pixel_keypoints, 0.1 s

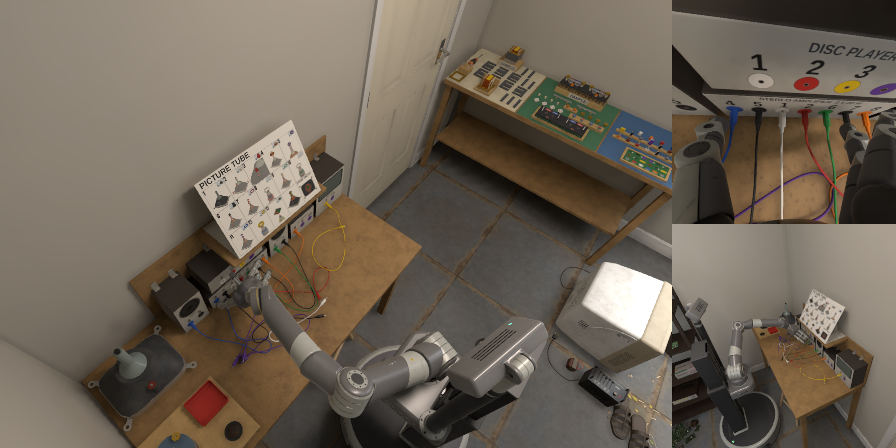R -370 245 1493, -50 1 87, 68 -62 39, 152, tips 0 -89 177, 30 122 159, 0 89 178, -30 124 157. Camera 1460, 7 -59 -81

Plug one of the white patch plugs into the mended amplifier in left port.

R412601500390612506415578494t500530508i500504497m500476507r500500500
